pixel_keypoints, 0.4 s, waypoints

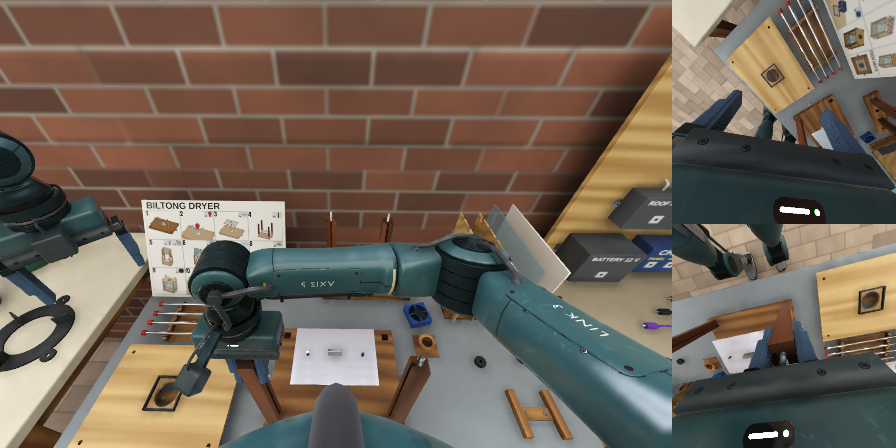R -133 236 422, 0 85 52, -100 -1 1, 26. L -388 83 430, 0 76 65, 77 -41 48, 110. Base. Head 0 40. Camera 712, 0 -77 -64

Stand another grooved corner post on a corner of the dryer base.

R402649512426723510406722510 L208489500 B500500500 E500500
